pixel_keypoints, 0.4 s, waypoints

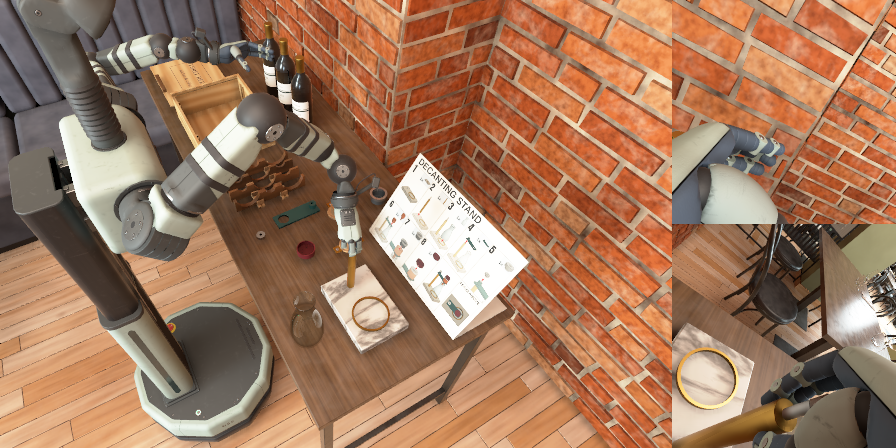R 42 56 1107, 1 62 79, 14 78 -61, 14, tips 10 24 104, 21 51 106, 6 51 106, -9 36 47. L -216 -461 1253, 81 55 -20, -57 65 -50, 81, tips 13 10 103, 18 -89 104, 3 -89 105, -11 -90 102. Base. Camera 1112, 1 -63 -78

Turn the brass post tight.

R517486500513522502517542498t500499500i500501500m500501500r500500500 L391226500411268500434243500 B500500500
